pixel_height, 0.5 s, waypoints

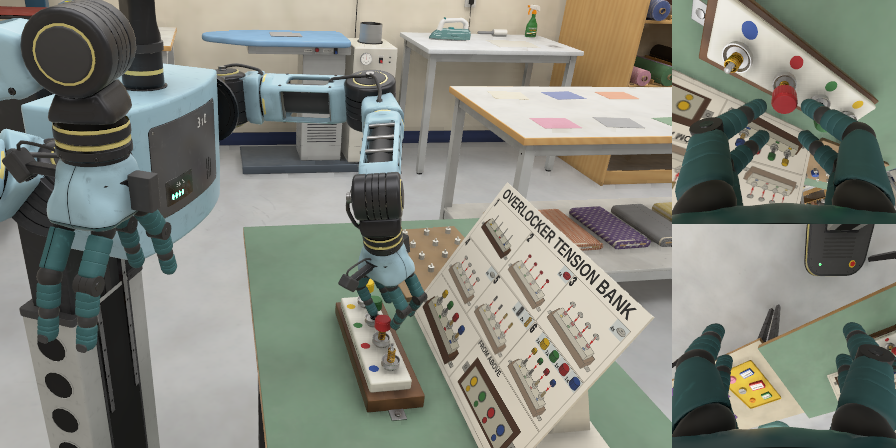R -191 312 481, 0 100 0, 28 0 96, 112, tips 19 -66 131, 19 66 131, -19 66 131, -19 -66 131. L 116 552 832, 19 97 17, -68 0 73, 32, tips 19 24 131, 19 -24 131, -19 -24 131, -19 24 131. Base. Camera 660, 2 44 90, 100 -5 0

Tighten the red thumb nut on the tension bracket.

R113290348500500500500 L377305109501342499501t500500500i500500500m500500500r500500500 B500500500
